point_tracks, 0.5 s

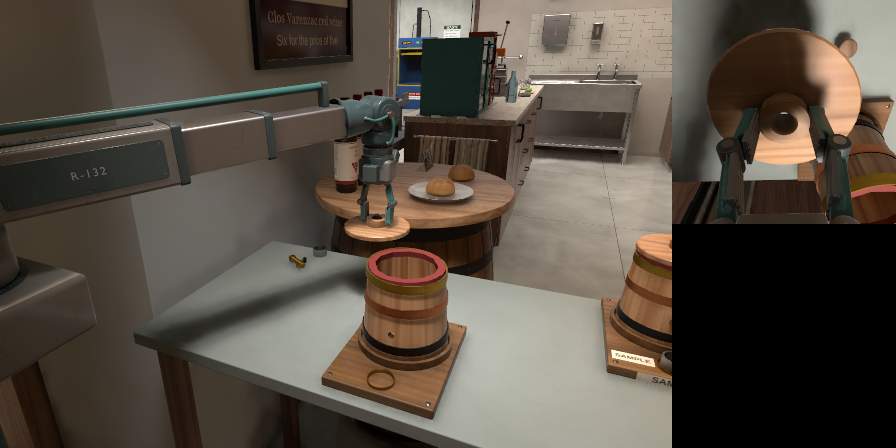R 92 -17 1035, 2 93 36, 90 14 -42, 45. Base. Camera 557, -2 -93 -36
0: (376.4, 163.1, 0.992)
1: (362.6, 213.6, 1.049)
2: (389.8, 217.5, 1.022)
base: (0.000, 0.000, 0.000)

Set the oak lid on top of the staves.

0: (394.8, 154.0, 0.849)
1: (379.9, 213.4, 0.904)
2: (407.3, 217.2, 0.880)
